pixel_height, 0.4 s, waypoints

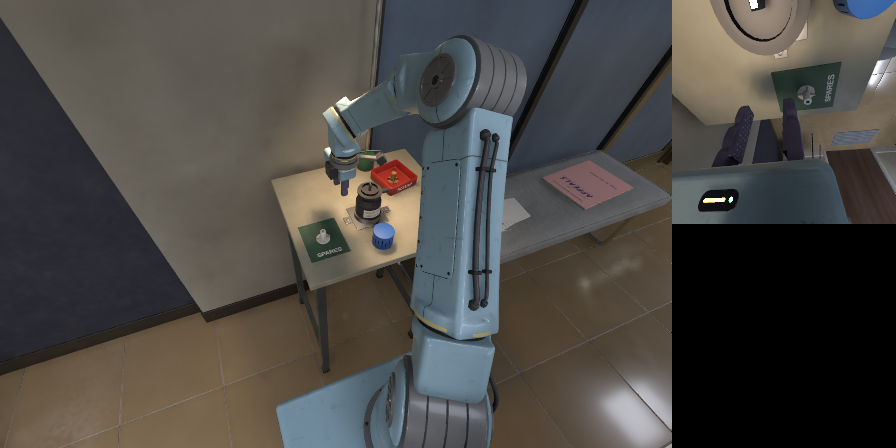R 19 551 610, 0 100 0, 41 0 -91, 36. Base. Camera 680, 0 75 67, 100 0 0

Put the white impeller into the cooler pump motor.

R325219086500506500500 B500500500
